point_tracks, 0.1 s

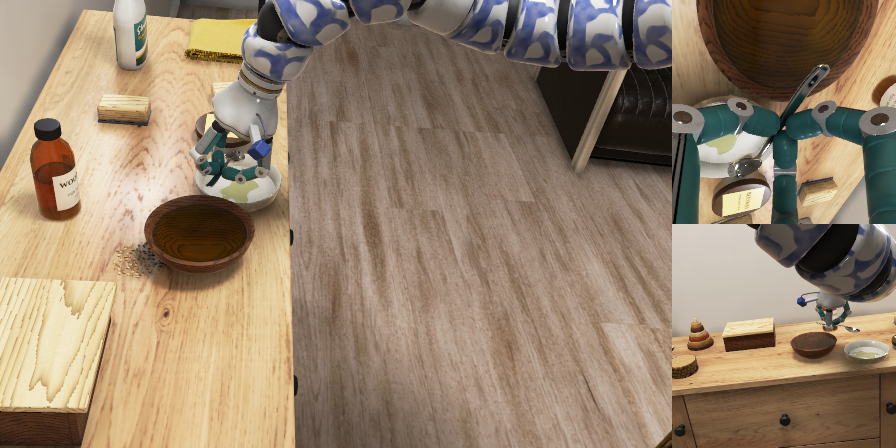R -166 -72 974, -44 70 56, -87 -49 -7, 5, tips 0 -12 132, 8 6 131, -8 6 131. Camera 688, 13 -76 -64
0: (248.5, 103.8, 0.907)
1: (224.5, 176.2, 0.975)
2: (208.6, 167.3, 0.974)
3: (0.000, -0.012, 0.132)
4: (0.008, 0.006, 0.131)
5: (-0.008, 0.006, 0.131)

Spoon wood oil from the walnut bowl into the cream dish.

0: (247.1, 125.0, 0.868)
1: (223.8, 197.3, 0.940)
2: (208.5, 189.7, 0.937)
3: (0.000, -0.012, 0.131)
4: (0.007, 0.005, 0.131)
5: (-0.008, 0.005, 0.131)
